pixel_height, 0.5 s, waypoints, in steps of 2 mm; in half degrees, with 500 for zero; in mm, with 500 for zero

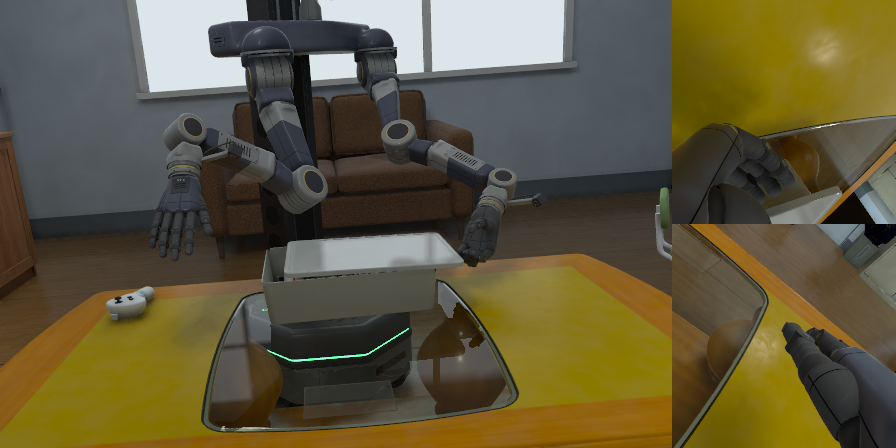R -291 295 1019, 0 100 0, 4 0 -100, 30, tips 56 104 74, 27 144 97, 5 154 102, -17 145 97, -40 123 85. L 260 351 1116, -57 -19 -80, 8 -98 17, 34, tips 15 -22 125, 21 -71 125, 4 -71 125, -12 -71 121, -27 -74 109. Camera 905, -2 25 97, 100 7 0

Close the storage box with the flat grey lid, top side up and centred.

R194247305500500500499t500500499i500500500m500499501l500500500 L463234287500500500499t500500500i500500500m500500500r500500500l500500500
